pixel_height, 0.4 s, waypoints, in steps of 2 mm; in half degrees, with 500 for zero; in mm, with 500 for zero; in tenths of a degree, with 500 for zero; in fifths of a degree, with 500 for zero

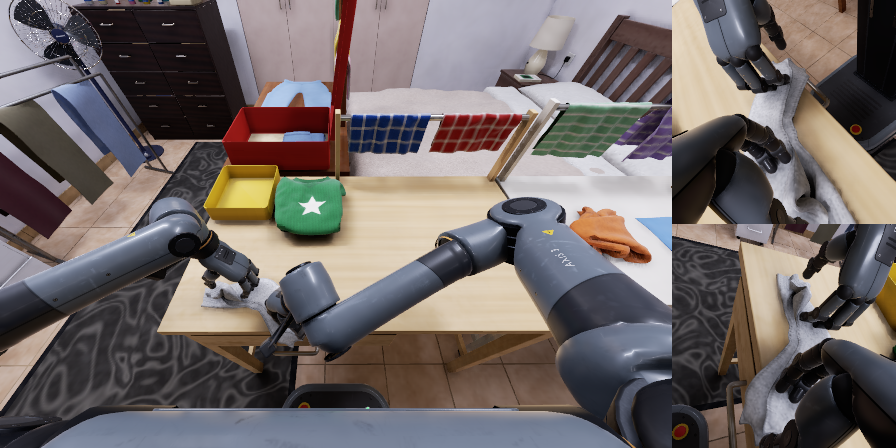R -100 540 157, 15 96 -23, -73 26 63, 44, tips 17 17 124, 26 77 125, 6 77 125, -15 77 121. L -263 533 243, -34 94 -5, -94 -34 5, 60, tips 17 -9 124, 27 -84 125, 6 -85 124, -16 -85 121. Base. Head 0 50. Camera 1349, 0 77 64, 100 0 0

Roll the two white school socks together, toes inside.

R285332404501511500500t500500500i500500500r500500500 L229285408500511500501t500500500i500500500m500500500r500500500 B500500500 E502500
